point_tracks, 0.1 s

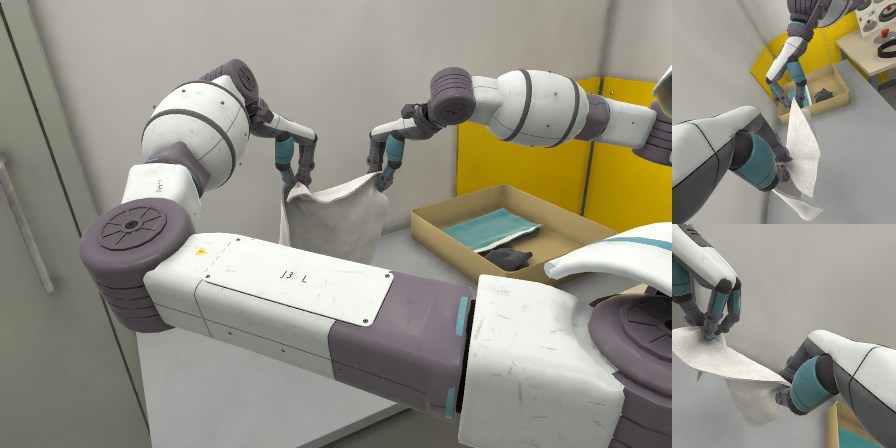R 95 -98 1095, -22 89 40, -52 -45 73, 0, tips 21 45 153, 30 64 155, 6 64 155. L -76 -84 1031, 9 89 44, -70 37 -61, 0, tips 15 -45 153, 29 -62 155, 2 -65 157. Base. Camera 704, -8 -90 -44
0: (391.8, 127.5, 1.047)
1: (380.2, 181.2, 1.087)
2: (375.0, 177.7, 1.102)
3: (0.021, 0.045, 0.153)
4: (0.030, 0.064, 0.155)
5: (0.006, 0.064, 0.155)
10: (291.4, 127.6, 0.977)
11: (295.4, 184.9, 1.025)
12: (302.4, 181.8, 1.037)
13: (0.015, -0.045, 0.153)
14: (0.029, -0.062, 0.155)
15: (0.002, -0.065, 0.157)
base: (0.000, 0.000, 0.000)

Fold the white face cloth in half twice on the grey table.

0: (379.5, 122.6, 1.075)
1: (371.5, 174.4, 1.124)
2: (366.8, 170.9, 1.139)
3: (0.026, 0.080, 0.138)
4: (0.028, 0.039, 0.144)
5: (0.007, 0.053, 0.149)
10: (285.8, 130.0, 1.017)
11: (289.3, 185.0, 1.064)
12: (296.4, 182.2, 1.076)
13: (0.025, -0.080, 0.138)
14: (0.028, -0.039, 0.144)
15: (0.007, -0.049, 0.148)
